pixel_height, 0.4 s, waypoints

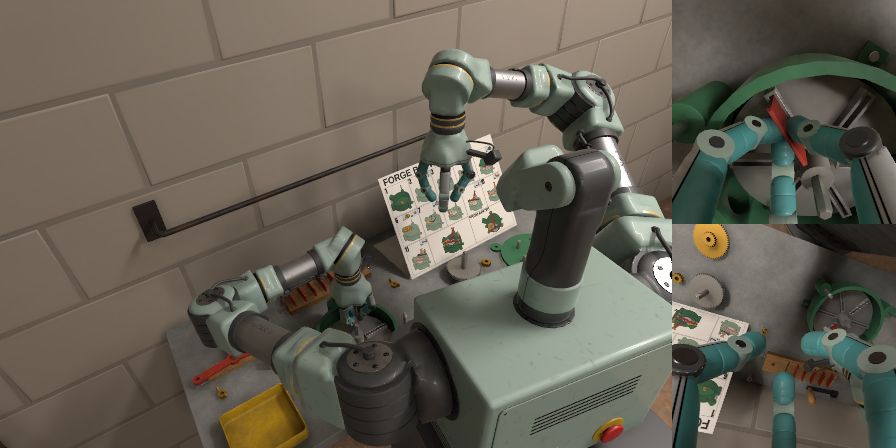R 166 487 721, 0 100 0, -95 0 -32, 31, tips 0 -24 147, 20 12 147, -20 12 147. L -33 813 721, 4 99 10, 100 -3 -1, 0, tips 0 10 146, 6 -4 146, -5 -4 146. Base. Camera 876, -6 59 81, 100 10 0

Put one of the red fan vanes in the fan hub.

R442197390500500500501t500500500i501500500m499500500 L354316060500500500501t500486493i485510489m515511489 B500500500
